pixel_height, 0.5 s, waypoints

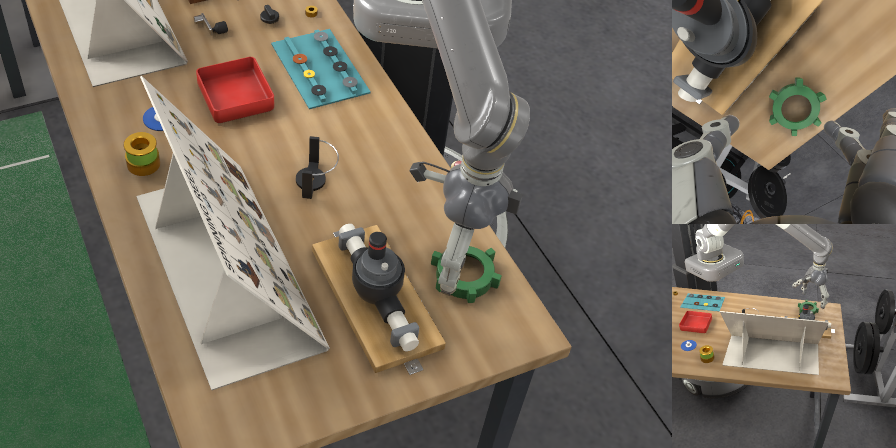R 238 1169 958, 1 100 2, 42 -2 91, 118, tips 0 -74 176, 30 124 157, 0 67 178, -30 125 157. Camera 1272, 2 76 65, 100 -3 0

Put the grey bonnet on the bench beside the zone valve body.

R422226181503518499465t500515500i500500500m500477500r500499500
